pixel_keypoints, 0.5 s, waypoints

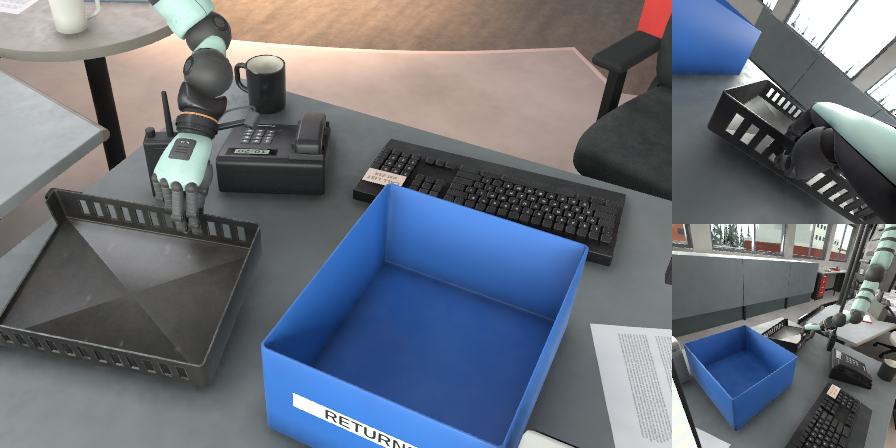R -221 0 1219, -5 89 46, -22 44 -87, 0, tips 15 41 123, 21 53 125, 5 52 126, -12 41 57, -27 38 53. Base. Camera 866, 0 -76 -65

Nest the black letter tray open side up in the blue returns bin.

R346314462351429457346437452t504528486i499485494m500483490r500501499l500501499 B500500500
